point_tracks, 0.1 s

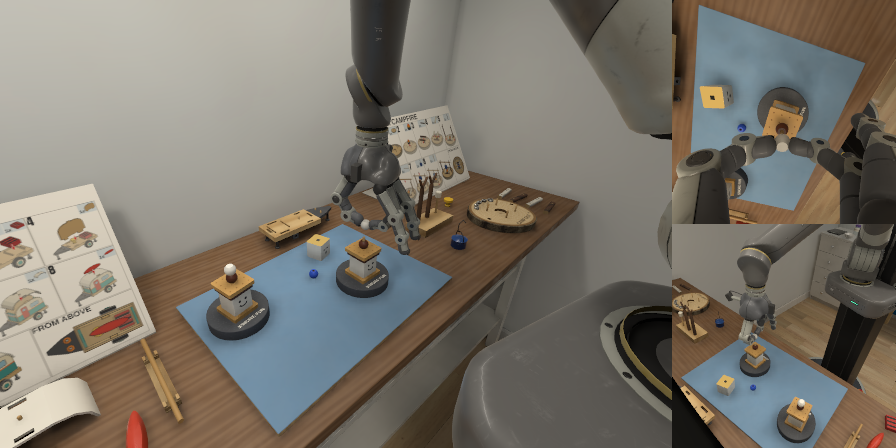R 65 4 696, 0 87 49, 85 26 -45, 13, tips 0 -21 157, 30 96 176, 0 15 160, -30 95 176. Base. Camera 1297, 0 -87 -49
0: (368.7, 170.7, 0.637)
1: (358.7, 222.7, 0.703)
2: (372.9, 226.9, 0.688)
3: (0.000, -0.021, 0.157)
4: (0.030, 0.096, 0.176)
5: (0.000, 0.015, 0.160)
6: (-0.030, 0.095, 0.176)
base: (0.000, 0.000, 0.000)

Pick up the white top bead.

0: (367.0, 175.9, 0.636)
1: (360.1, 228.5, 0.699)
2: (368.7, 231.0, 0.690)
3: (0.000, -0.014, 0.154)
5: (0.000, 0.004, 0.154)
